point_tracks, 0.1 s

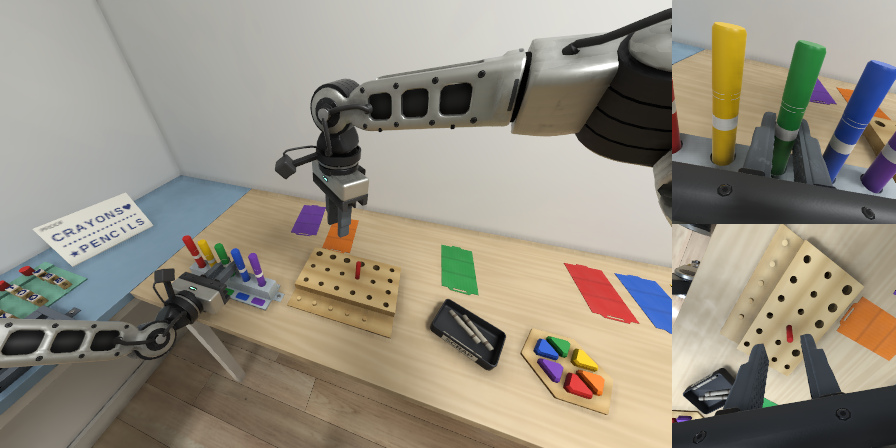R 4 0 440, 0 77 64, -48 -56 67, 32. L -268 100 568, 30 -52 80, 95 20 -23, 17. Base. Head 5 40. Camera 516, 0 -76 -64
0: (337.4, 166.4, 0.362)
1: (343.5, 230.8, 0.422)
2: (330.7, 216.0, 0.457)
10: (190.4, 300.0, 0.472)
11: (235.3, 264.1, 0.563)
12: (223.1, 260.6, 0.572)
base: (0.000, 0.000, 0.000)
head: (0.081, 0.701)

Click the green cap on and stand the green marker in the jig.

0: (337.3, 166.6, 0.363)
1: (343.5, 230.9, 0.423)
2: (330.6, 216.1, 0.458)
10: (192.4, 302.4, 0.479)
11: (234.0, 266.5, 0.573)
12: (227.4, 264.7, 0.578)
